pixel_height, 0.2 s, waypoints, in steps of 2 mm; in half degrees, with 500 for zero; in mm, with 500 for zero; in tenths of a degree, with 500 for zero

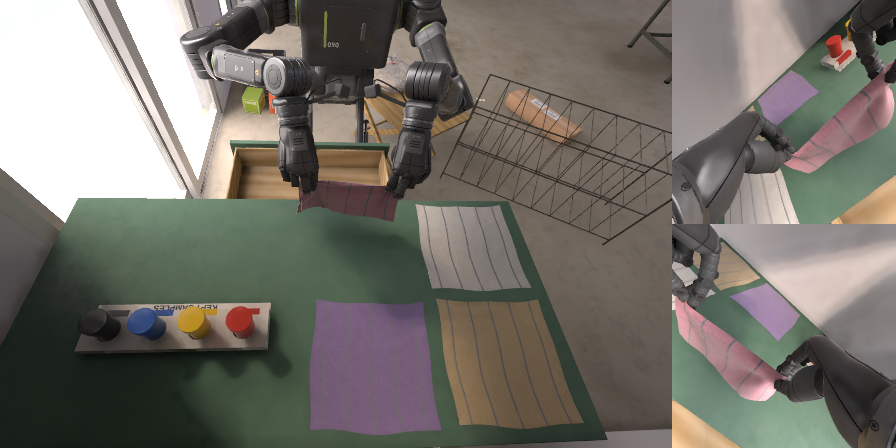R -28 543 459, 4 100 0, 18 -1 -98, 0, tips 15 38 125, 24 49 125, 6 49 126, -10 43 56, -22 41 51. L 161 542 464, -4 100 0, 13 1 99, 0, tips 14 -47 123, 25 -50 125, 6 -57 122, -10 -43 56, -22 -42 51. Base. Camera 1529, 5 83 55, 100 -6 0

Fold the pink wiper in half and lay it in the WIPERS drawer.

R308185493500500500500t502517494i498493497m499491495r500500500l500500500 L392186494t507462475i493520489m499514493r500500500l500500500 B500500500
